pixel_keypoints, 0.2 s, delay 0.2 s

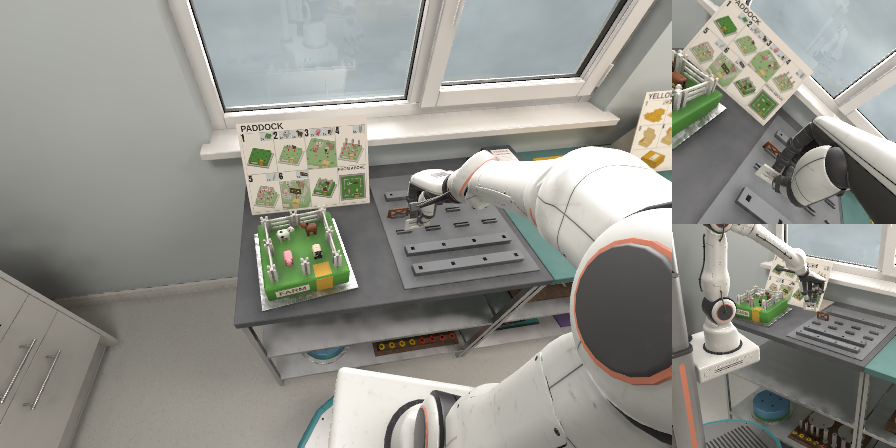R 230 -19 789, 7 61 79, -20 -77 61, 0, tips 21 56 176, 33 77 178, 9 77 178, -14 60 80, -31 59 73. Base. Camera 744, 0 -65 -76

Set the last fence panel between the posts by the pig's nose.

R557449446554500454551491455t501510497i499495498m499495498r500500500l501500501 B500500500
